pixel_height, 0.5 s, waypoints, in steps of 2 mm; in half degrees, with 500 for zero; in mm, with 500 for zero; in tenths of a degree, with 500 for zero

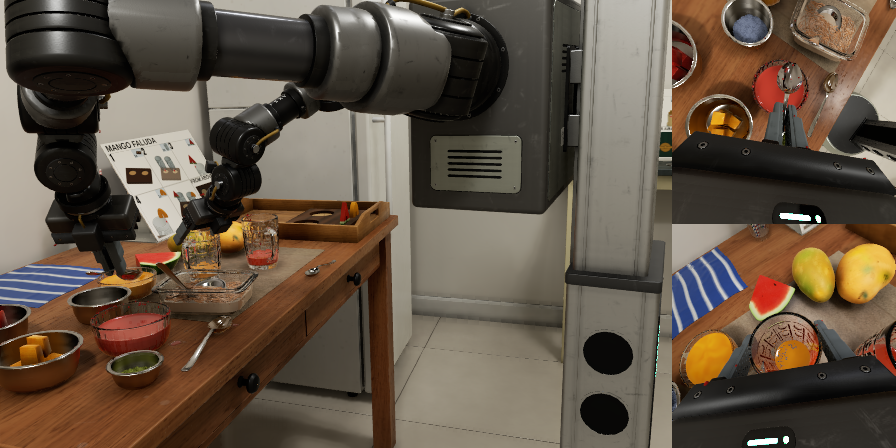R -313 320 1310, -54 64 55, 71 0 70, 80. L -343 262 899, 1 86 51, 100 -1 1, 6. Base. Camera 1178, -1 23 97, 100 4 0

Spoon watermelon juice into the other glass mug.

R200204462500491499490 L113264458500500500494 B500500500
